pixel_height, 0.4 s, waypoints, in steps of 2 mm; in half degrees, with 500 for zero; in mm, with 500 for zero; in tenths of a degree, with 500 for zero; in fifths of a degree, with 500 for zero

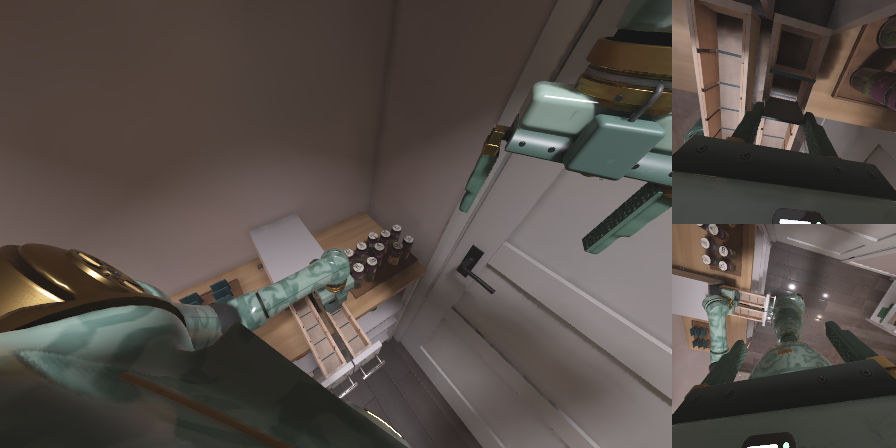R 210 168 180, 0 100 0, 85 0 -52, 110. L -3 694 340, 0 100 1, 85 -1 53, 55. Base. Head 32 45. Camera 1661, 0 70 71, 100 0 0

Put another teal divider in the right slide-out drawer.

R526217746 L334303479500500500490 B500500500
